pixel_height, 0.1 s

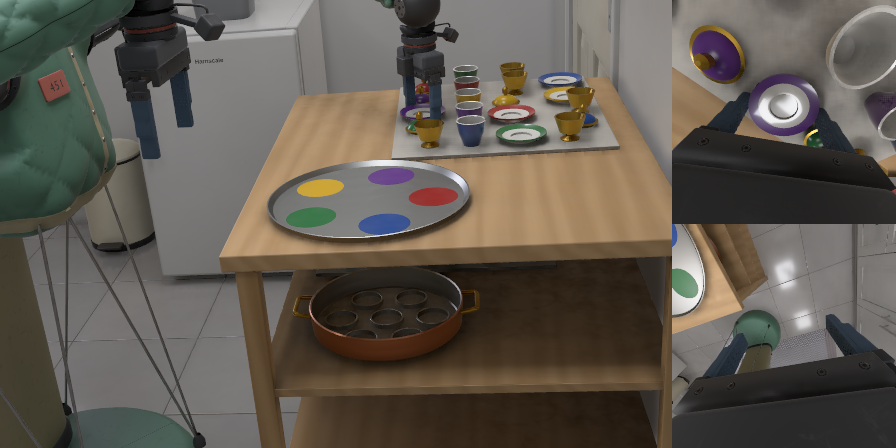R -242 352 1138, 0 100 0, -20 0 -98, 110. L 121 569 1846, -1 100 0, 42 0 -91, 90. Base. Camera 594, -4 40 92, 100 9 0

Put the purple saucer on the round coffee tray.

R167132243 L422103036500500500490 B500500500
